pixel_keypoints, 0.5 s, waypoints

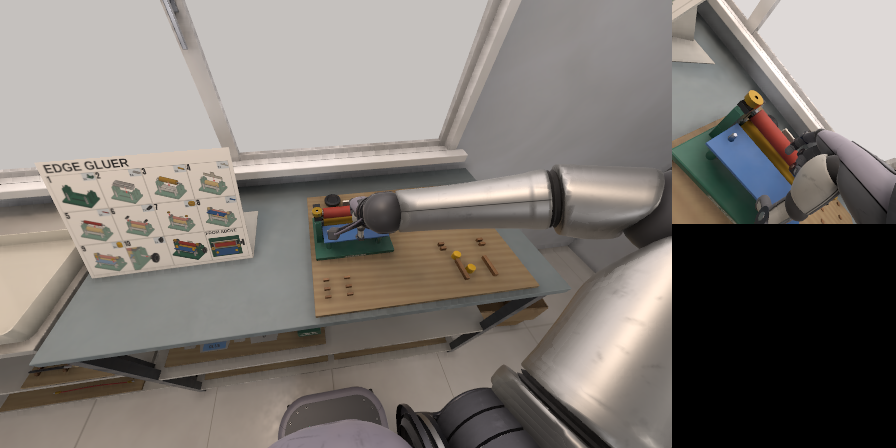R 49 2 563, -3 56 83, -14 -82 55, 39, tips 13 4 97, 13 77 99, 5 36 69, -9 34 55. Base. Head -8 49. Camera 1331, 0 -66 -75

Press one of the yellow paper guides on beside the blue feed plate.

R524452500523526479515477520t500485506i506512505m500554536r500500500 B500500500
